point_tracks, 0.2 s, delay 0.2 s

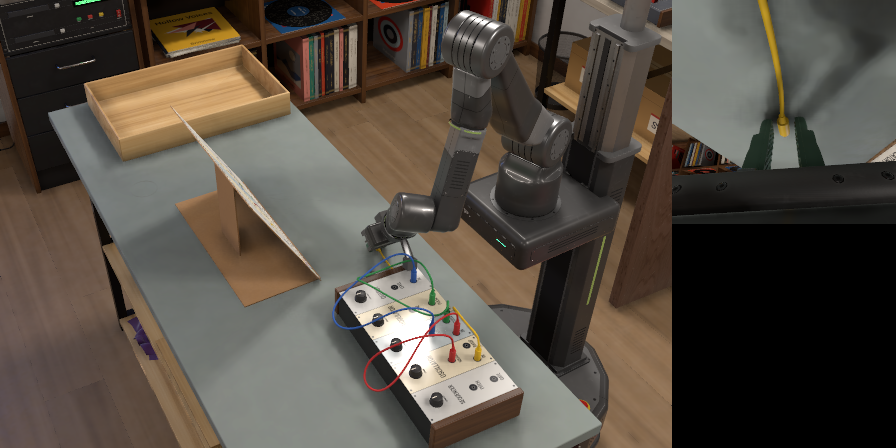R 92 46 1907, -26 31 92, -90 28 -34, 22. Base. Camera 2118, 0 -77 -63
0: (393.1, 227.2, 1.797)
1: (384.2, 240.7, 1.914)
2: (367.9, 246.1, 1.900)
base: (0.000, 0.000, 0.000)

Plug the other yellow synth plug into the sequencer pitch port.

0: (393.6, 227.3, 1.797)
1: (380.4, 242.1, 1.911)
2: (372.4, 244.8, 1.904)
